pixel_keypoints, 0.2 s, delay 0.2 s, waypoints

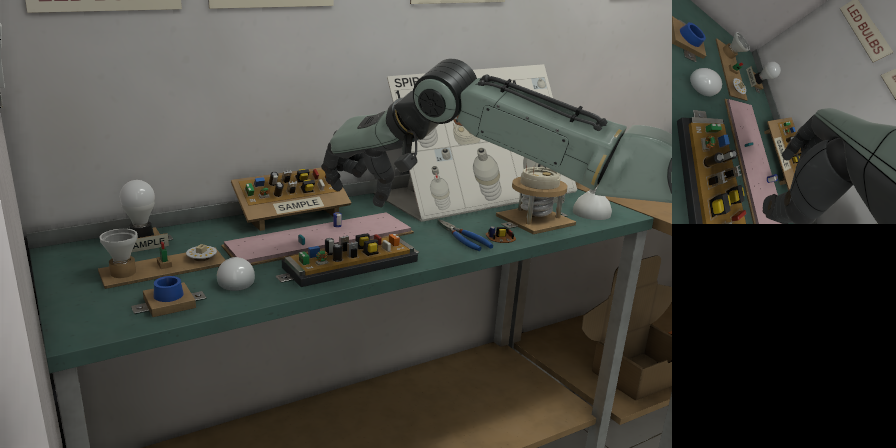R 36 -57 1077, 2 66 75, -88 -35 33, 37, tips 19 18 149, 19 95 150, 8 53 89, -13 49 80. Base. Camera 472, 1 -93 -37

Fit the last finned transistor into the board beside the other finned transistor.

R534366498540442516505428501t500500500i500500500m500500500r500500500 B500500500
